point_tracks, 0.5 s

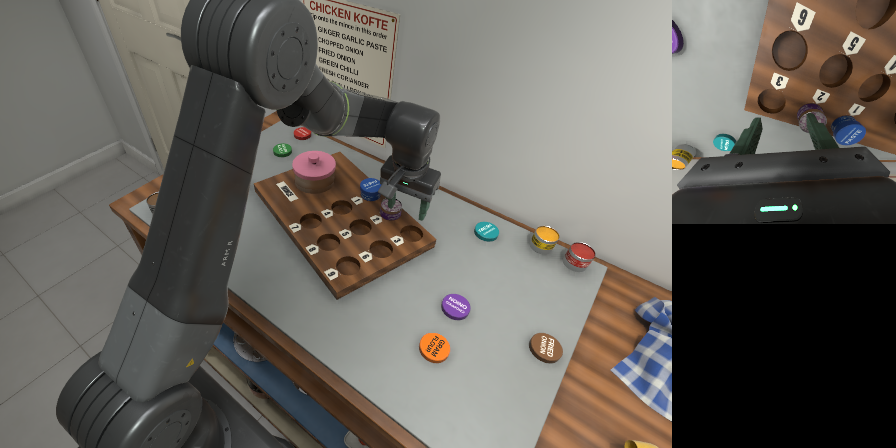R 156 -35 864, 9 59 81, -85 -37 37, 63. Base. Camera 701, 0 -70 -71
0: (409.5, 168.9, 0.767)
1: (423.7, 213.8, 0.849)
2: (389.0, 200.2, 0.879)
base: (0.000, 0.000, 0.000)

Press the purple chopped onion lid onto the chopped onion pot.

0: (444.9, 217.6, 0.701)
1: (458.8, 266.4, 0.774)
2: (419.3, 241.7, 0.819)
